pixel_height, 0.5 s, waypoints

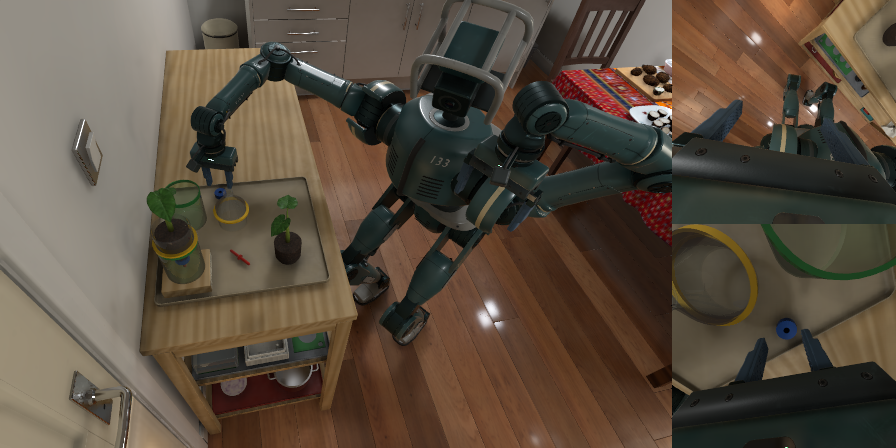R -264 811 803, 0 100 1, -99 0 13, 48. L 324 522 499, 0 100 0, -67 0 74, 110. Base. Camera 870, 6 77 64, 100 -8 0

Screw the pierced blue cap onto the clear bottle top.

R219191022500500500500 B500500500
